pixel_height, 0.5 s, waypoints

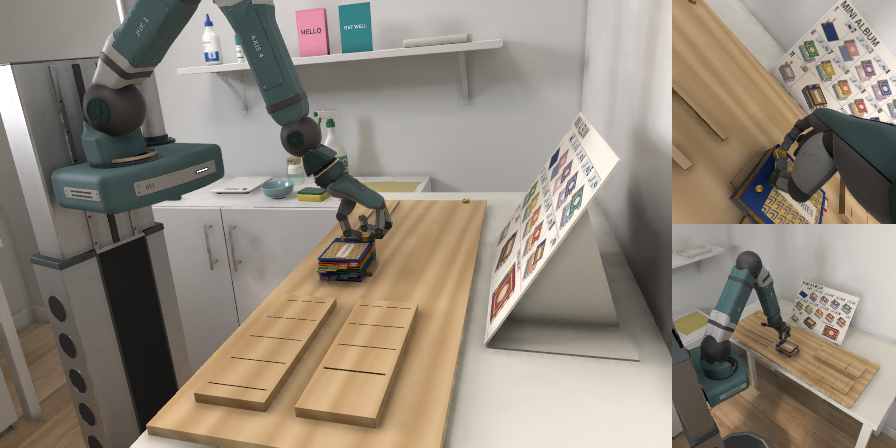R 26 357 961, -5 100 1, 98 5 -21, 4, tips 17 33 107, 20 60 109, 6 45 69. Base. Camera 414, -3 31 95, 100 9 0

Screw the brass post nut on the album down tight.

R365241056500500500506t504496500i498505500m500500499 B500500500
